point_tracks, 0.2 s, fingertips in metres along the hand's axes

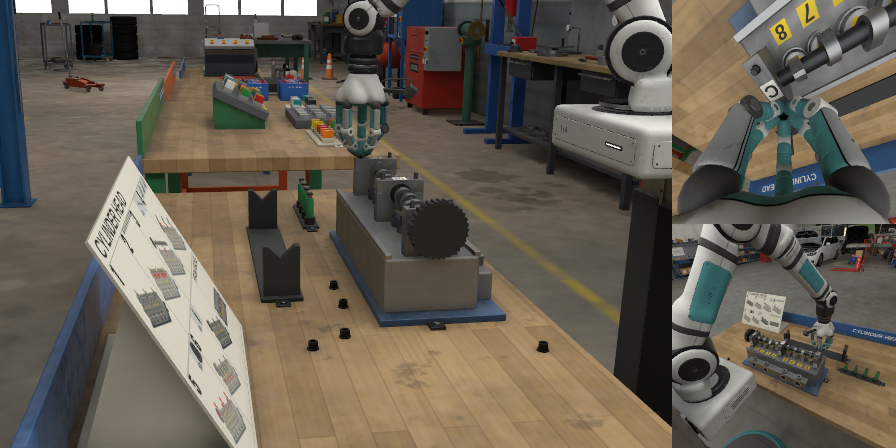R 50 -151 1591, -2 97 26, -97 5 -25, 9, tips 0 -13 146, 12 -4 146, 7 10 146, -7 10 146, -12 -4 146. Base. Camera 466, 1 -96 -26
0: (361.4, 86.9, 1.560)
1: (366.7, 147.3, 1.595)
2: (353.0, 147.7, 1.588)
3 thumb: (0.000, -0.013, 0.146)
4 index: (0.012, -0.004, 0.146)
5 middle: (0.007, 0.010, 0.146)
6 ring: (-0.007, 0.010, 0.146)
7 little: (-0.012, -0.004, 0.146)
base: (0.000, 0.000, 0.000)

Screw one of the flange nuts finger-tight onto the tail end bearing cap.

0: (361.4, 87.3, 1.559)
1: (364.7, 148.2, 1.589)
2: (354.9, 147.7, 1.593)
3 thumb: (0.000, -0.003, 0.141)
4 index: (0.000, 0.000, 0.139)
5 middle: (0.000, 0.000, 0.139)
6 ring: (-0.002, -0.001, 0.139)
7 little: (0.002, -0.001, 0.137)
